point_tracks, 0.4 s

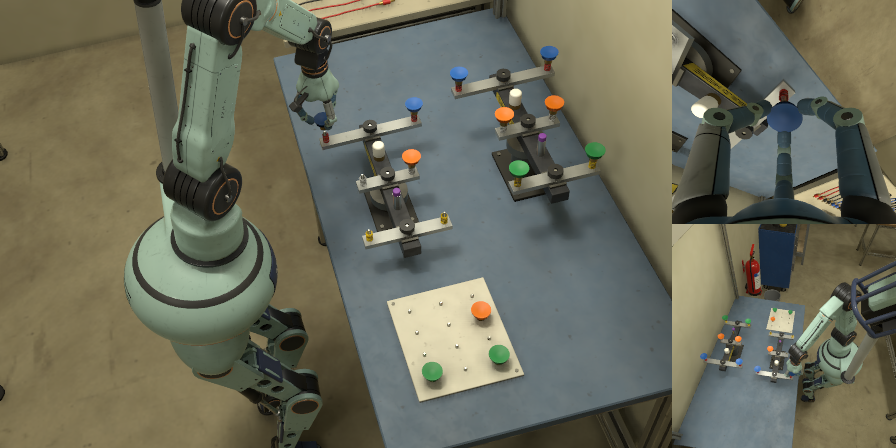R -31 -246 2028, 10 61 78, -48 -66 58, 36, tips 0 -25 146, 23 12 146, -23 13 146. Base. Camera 1597, -9 -62 -78
0: (315.7, 78.8, 1.934)
1: (327.3, 124.2, 2.012)
2: (316.0, 110.2, 2.044)
3: (0.000, -0.025, 0.146)
4: (0.023, 0.012, 0.146)
5: (-0.023, 0.013, 0.146)
base: (0.000, 0.000, 0.000)

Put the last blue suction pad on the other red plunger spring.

0: (316.3, 82.2, 1.941)
1: (326.5, 125.5, 2.023)
2: (318.2, 115.2, 2.047)
3: (0.000, -0.013, 0.142)
4: (0.008, 0.004, 0.139)
5: (-0.007, 0.006, 0.139)
